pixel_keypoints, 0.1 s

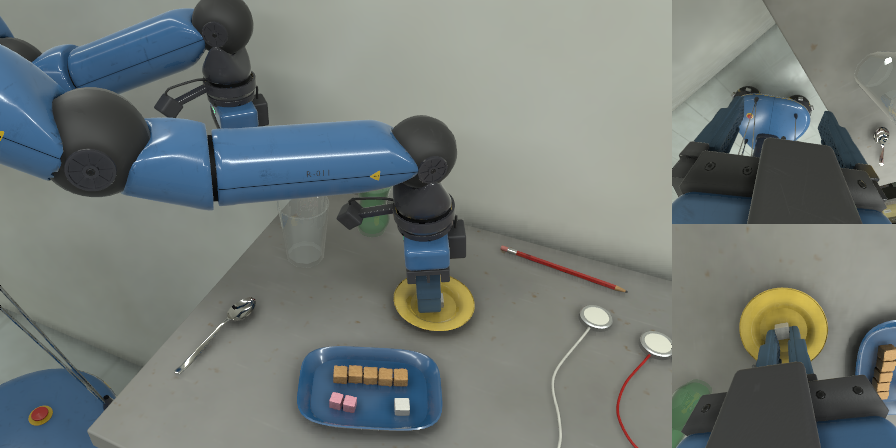R 119 93 790, 13 75 64, -5 65 -76, 15. L -141 -76 908, 0 78 63, 34 59 -73, 94. Camera 589, 0 -78 -63

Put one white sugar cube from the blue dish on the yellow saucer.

R587501500590587505592625495 L395312500
